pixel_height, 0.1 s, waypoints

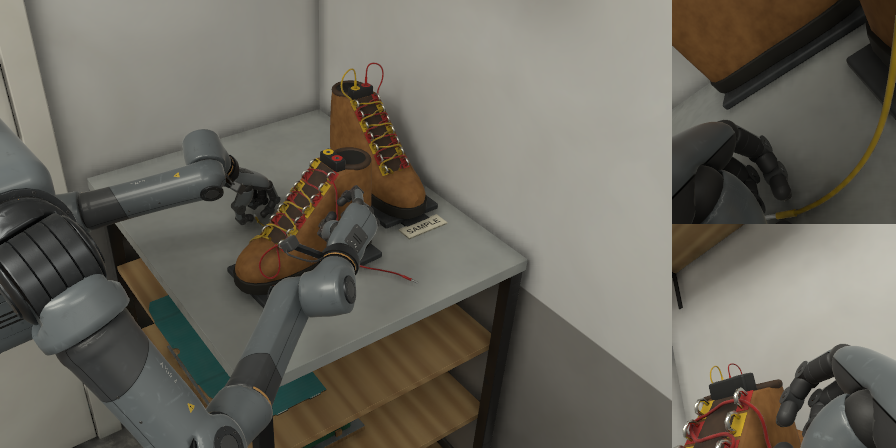R 6 787 1147, -28 33 90, 74 -53 43, 4, tips 17 32 108, 25 60 109, 6 44 75, -13 40 67. L -162 943 1339, 0 100 -1, -67 -1 -74, 6, tips 17 -30 107, 25 -62 109, 6 -44 74, -13 -40 67. Base. Camera 951, 0 58 81, 100 0 0

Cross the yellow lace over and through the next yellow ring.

R336208163500501500501t500500500i500500500m500499499r500500500 L256218008500492501501t500500500i500500500m500500499r500500499 B500500500
